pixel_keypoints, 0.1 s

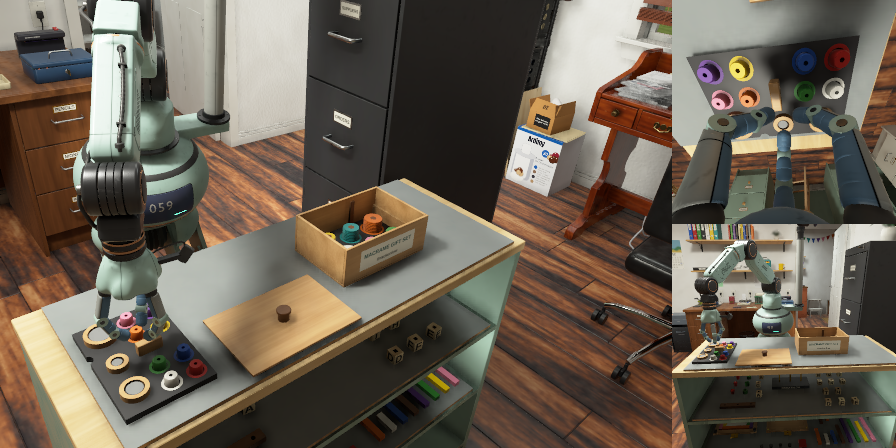R -316 167 887, -6 86 51, 8 52 -85, 25, tips 0 -20 146, 17 10 146, -18 10 146. Base. Camera 1506, 6 -85 -52

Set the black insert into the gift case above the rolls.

R294560513306636513302666510t500498501i502501501m499500501 B500500500
